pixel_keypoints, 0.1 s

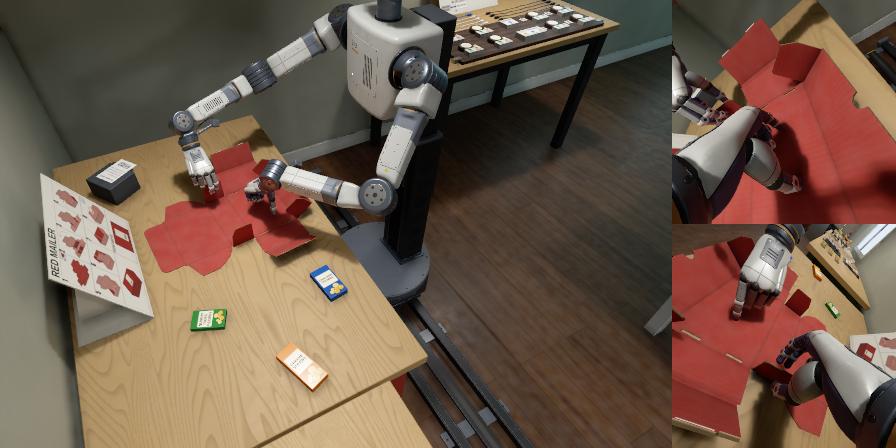R -423 -130 1518, 3 70 72, 51 60 -61, 28, tips 15 25 124, 24 68 125, 6 69 125, -10 40 66, -22 39 60. L -241 -67 1521, 0 71 70, 69 51 -52, 58, tips 13 3 124, 13 -97 125, 6 -44 73, -10 -40 65, -22 -39 58. Base. Camera 1041, -1 -71 -71

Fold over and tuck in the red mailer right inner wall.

R366400500373438498376446502t500505500i500496500m500496500r500499499l500500499 L425433506435480507423467504t502497501i501502501m500500499r500500500l501500499 B500500500
